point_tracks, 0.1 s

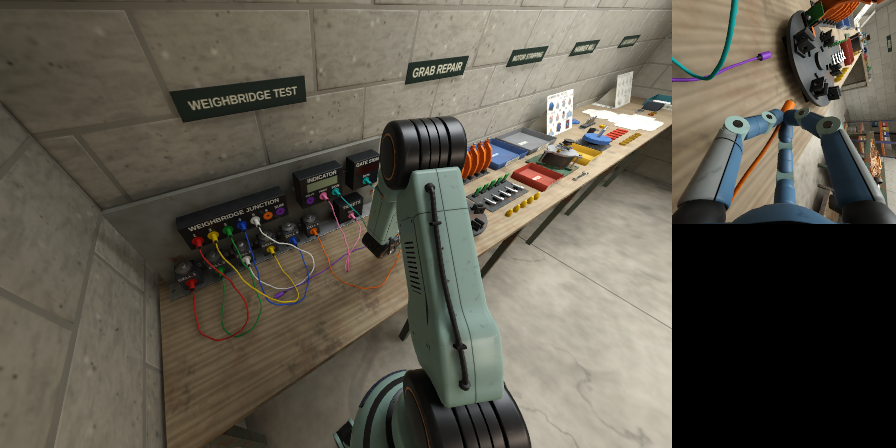R 277 40 850, 61 -5 79, 79 0 -61, 3, tips 0 -9 146, 7 4 145, -9 8 147. Base. Camera 1567, 0 -72 -69
0: (395.4, 236.6, 0.755)
1: (405.0, 233.4, 0.857)
2: (411.0, 233.6, 0.843)
3: (0.000, -0.009, 0.146)
4: (0.007, 0.004, 0.145)
5: (-0.009, 0.008, 0.147)
base: (0.000, 0.000, 0.000)

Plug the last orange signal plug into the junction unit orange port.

0: (388.7, 233.9, 0.717)
1: (395.4, 231.0, 0.826)
2: (400.9, 230.7, 0.816)
3: (0.000, -0.005, 0.145)
4: (0.003, 0.002, 0.144)
5: (-0.005, 0.003, 0.144)
